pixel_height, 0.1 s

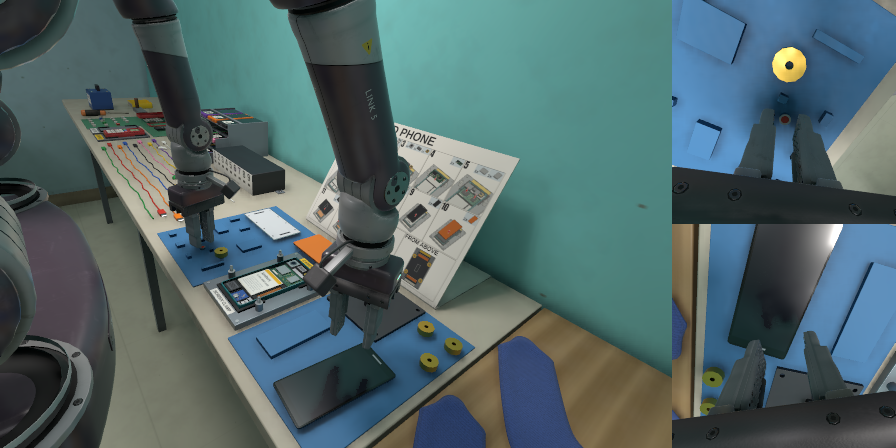R 52 358 380, 0 100 0, -90 0 45, 38. L -255 395 665, 0 100 0, -58 0 -81, 21. Base. Camera 421, 3 46 89, 100 -8 0

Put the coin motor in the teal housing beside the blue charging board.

R353328064 L201240018500500500500 B500500500
